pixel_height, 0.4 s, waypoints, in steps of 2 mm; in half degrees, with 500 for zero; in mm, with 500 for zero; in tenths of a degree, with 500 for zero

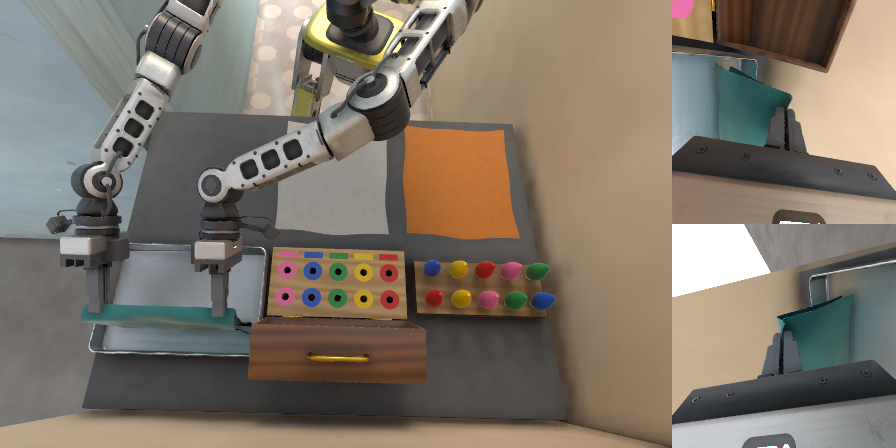R -391 634 101, -2 43 -90, 1 90 43, 3. L -184 633 95, -2 43 -90, -1 -90 -43, 3. Base. Camera 1561, 2 93 37, 100 -2 0

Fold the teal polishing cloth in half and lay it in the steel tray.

R110294449519500500503 L225298449518500500503 B500500500
